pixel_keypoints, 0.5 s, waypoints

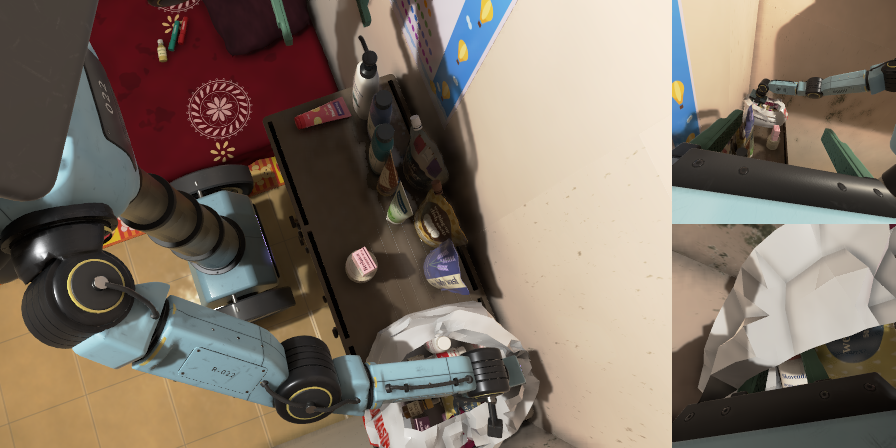R 313 311 1025, 35 34 87, -91 36 23, 40. L -14 -295 779, 27 96 -1, -96 27 -9, 110. Camera 1116, 0 -18 -98

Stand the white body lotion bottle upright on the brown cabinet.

R647727525668728522639741522 L469114500
